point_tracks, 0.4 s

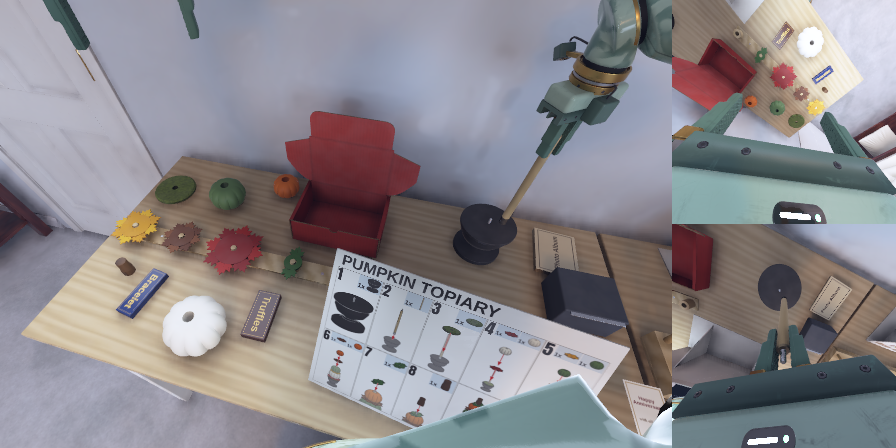R 387 -137 572, 0 63 78, 94 -27 21, 15. L -227 -220 360, 0 64 77, -97 20 -16, 110. Base. Head -15 50. Camera 1474, 0 -64 -77
0: (590.2, 82.7, 0.479)
1: (541.1, 149.4, 0.569)
2: (556.6, 145.2, 0.576)
10: (66.1, -128.5, 0.268)
11: (72.0, 34.9, 0.349)
12: (194.5, 23.7, 0.371)
base: (0.000, 0.000, 0.000)
head: (-0.261, 0.880)

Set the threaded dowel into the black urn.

0: (588.9, 84.2, 0.482)
1: (541.9, 149.9, 0.572)
2: (553.8, 146.7, 0.578)
10: (65.6, -128.4, 0.268)
11: (71.6, 35.0, 0.349)
12: (194.1, 23.8, 0.371)
